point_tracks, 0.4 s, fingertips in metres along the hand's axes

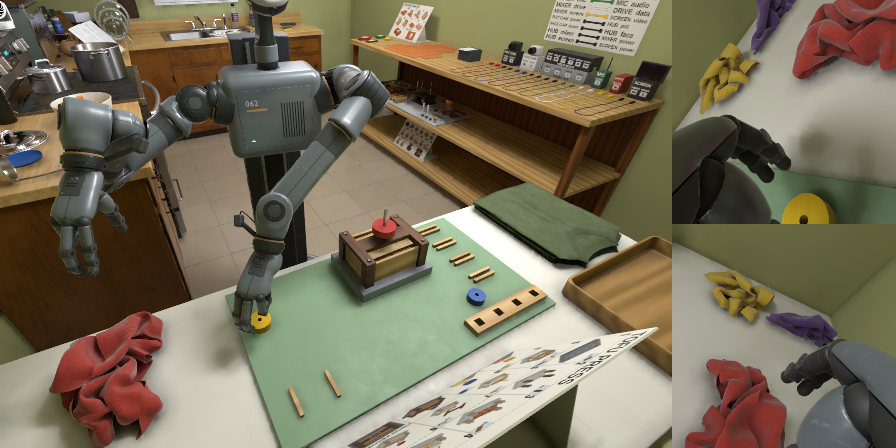R -422 40 643, 0 80 60, -3 60 -80, 96, tips 16 -12 122, 29 106 123, 6 107 124, -13 40 66. L -173 184 766, 0 80 61, 29 -58 76, 76, tips 16 0 124, 28 -92 125, 6 -93 125, -13 -40 67. Camera 672, 0 -80 -60
0: (74.3, 188.3, 0.571)
1: (120.0, 225.6, 0.690)
2: (84.6, 267.1, 0.597)
3 thumb: (0.016, -0.012, 0.122)
4 index: (0.029, 0.106, 0.123)
5 middle: (0.006, 0.107, 0.124)
6 ring: (-0.013, 0.040, 0.066)
10: (247.2, 268.0, 0.694)
11: (265.1, 291.7, 0.803)
12: (244.6, 325.4, 0.730)
13 thumb: (0.016, 0.000, 0.124)
14 index: (0.028, -0.092, 0.125)
15 middle: (0.006, -0.093, 0.125)
16 ring: (-0.013, -0.040, 0.067)

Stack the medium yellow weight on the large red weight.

0: (74.4, 188.1, 0.571)
1: (120.1, 225.4, 0.689)
2: (84.7, 266.9, 0.597)
3 thumb: (0.017, -0.012, 0.122)
4 index: (0.029, 0.105, 0.124)
10: (248.1, 268.4, 0.694)
11: (265.9, 292.1, 0.803)
12: (245.4, 325.9, 0.729)
13 thumb: (0.017, 0.000, 0.124)
16 ring: (-0.013, -0.040, 0.066)
